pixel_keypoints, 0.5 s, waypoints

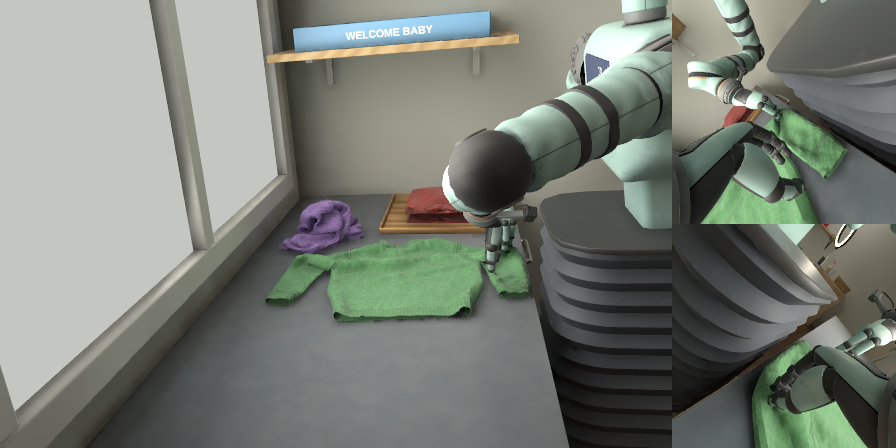R 352 50 1250, 9 94 32, 4 32 -95, 0, tips 12 30 105, 19 39 105, 6 40 106. L 284 68 1088, 8 94 32, -30 33 -89, 30, tips 12 -18 104, 18 -61 105, 4 -61 105. Base. Camera 1290, -9 -94 -32

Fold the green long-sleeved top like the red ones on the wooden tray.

R667451500665532500668536500t503524490i496486493m499492495 L671485510669587508672568511t500500500i500500500m500500500 B500500500
